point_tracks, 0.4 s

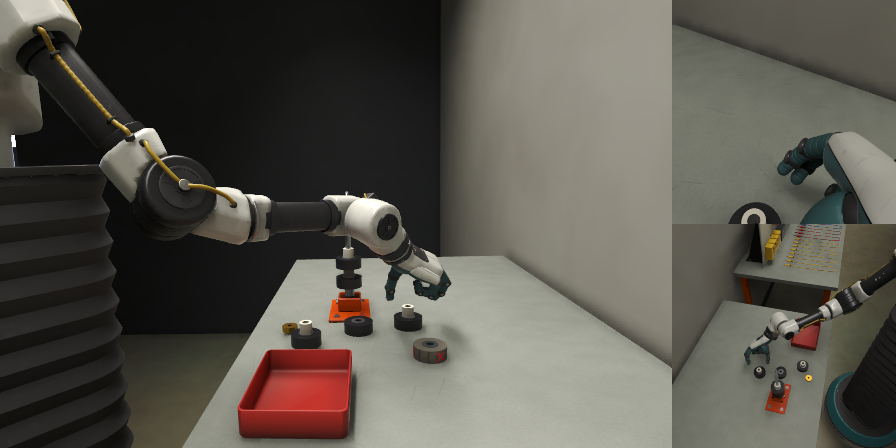R 151 137 874, -6 79 61, 99 -5 16, 73, tips 15 3 124, 24 91 125, 6 91 125, -10 40 66, -21 39 60. Base. Camera 344, -3 -99 -14
0: (422.3, 246.3, 0.801)
1: (388.6, 293.9, 0.866)
2: (433.7, 290.4, 0.881)
3: (0.015, 0.003, 0.124)
4: (0.024, 0.091, 0.125)
5: (0.006, 0.091, 0.125)
6: (-0.010, 0.040, 0.066)
7: (-0.021, 0.039, 0.060)
base: (0.000, 0.000, 0.000)

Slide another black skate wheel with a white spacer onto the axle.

0: (420.4, 252.1, 0.809)
1: (387.2, 298.6, 0.876)
2: (432.0, 294.8, 0.891)
5: (0.006, 0.092, 0.125)
7: (-0.021, 0.039, 0.059)
base: (0.000, 0.000, 0.001)
